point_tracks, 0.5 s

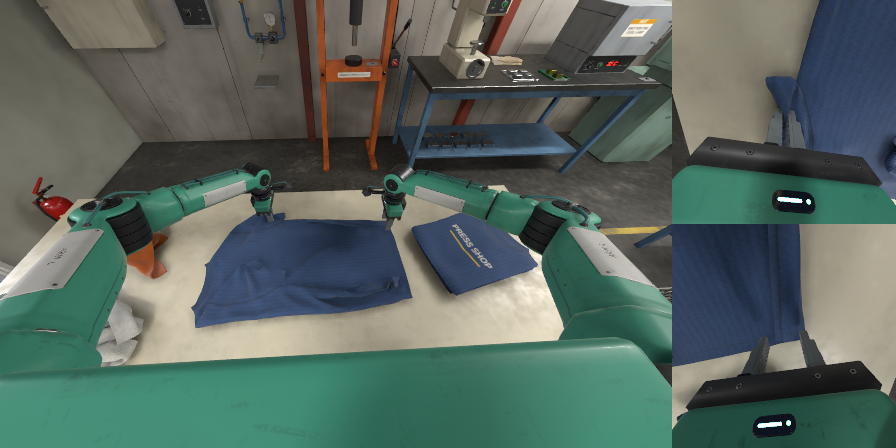R 190 -9 841, 0 61 79, -4 -79 61, 45. L -258 -26 887, 1 62 79, 5 78 -62, 6. Base. Head -3 52. Camera 1499, 0 -62 -79
0: (392.0, 198.1, 0.746)
1: (387.1, 227.5, 0.821)
2: (383.9, 213.9, 0.861)
10: (261.9, 194.5, 0.793)
11: (269.5, 218.9, 0.879)
12: (270.4, 213.8, 0.895)
base: (0.000, 0.000, 0.000)
head: (-0.050, 0.900)

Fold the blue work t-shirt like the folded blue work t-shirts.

0: (392.0, 198.1, 0.747)
1: (387.1, 227.5, 0.821)
2: (383.9, 213.9, 0.862)
10: (257.8, 188.7, 0.743)
11: (266.3, 214.6, 0.832)
12: (267.2, 209.5, 0.847)
head: (-0.052, 0.899)
